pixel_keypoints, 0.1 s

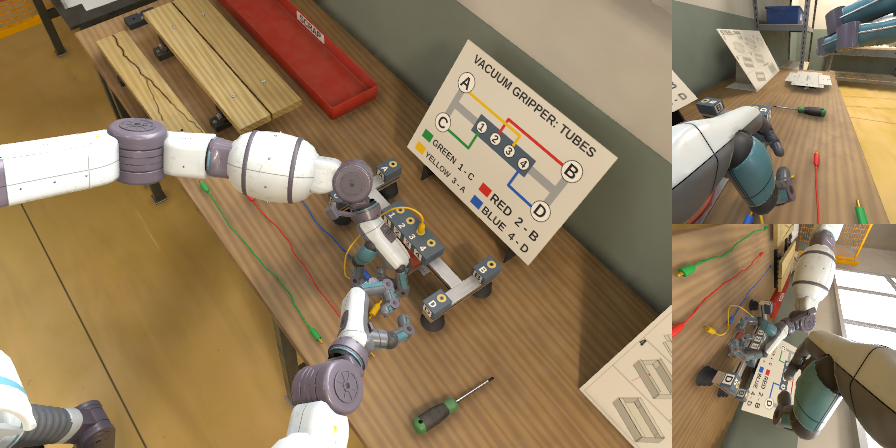R 123 152 1102, 84 -7 54, -36 -81 46, 9, tips 24 37 134, 26 79 135, 9 54 93. L 82 152 1301, -23 87 44, -90 -36 24, 9, tips 24 -37 133, 26 -79 136, 8 -54 92. Camera 1229, 0 -56 -83

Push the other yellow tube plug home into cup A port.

R513638500571636499563611501i500500500m500499500 L556541528534607523548617522t499500500i500500500m500500500
